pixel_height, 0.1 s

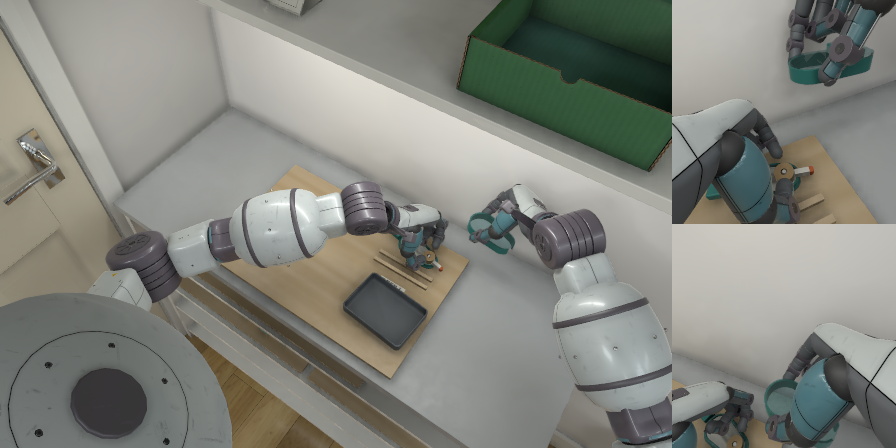R 304 856 629, -46 86 23, 47 1 88, 32, tips 22 22 153, 22 93 154, 9 56 78. L 209 976 630, 29 93 -23, -64 1 -77, 17, tips 24 -32 133, 25 -85 135, 9 -54 93. Base. Camera 1008, 0 81 59, 100 0 0

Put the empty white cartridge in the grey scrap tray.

R487222156500500500485t503531493i505469492m500500500 L427256024500501500501t500500500i500500500m500500500 B500500500
